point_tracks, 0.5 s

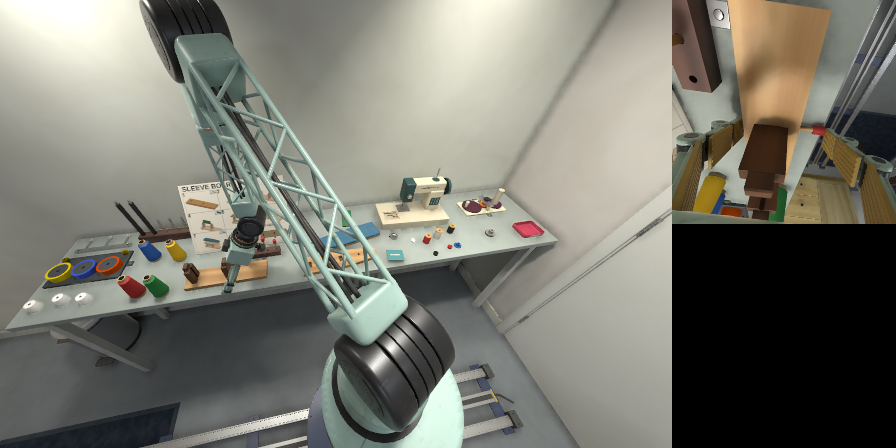R -445 217 952, -49 68 55, 18 69 -70, 128. Base. Camera 850, 0 -71 -70
0: (235.0, 258.0, 0.886)
1: (230.1, 260.8, 1.004)
2: (224.9, 291.4, 0.900)
base: (0.000, 0.000, 0.000)

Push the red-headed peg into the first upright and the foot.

0: (235.5, 255.3, 0.895)
1: (230.0, 261.6, 1.000)
2: (226.2, 284.4, 0.921)
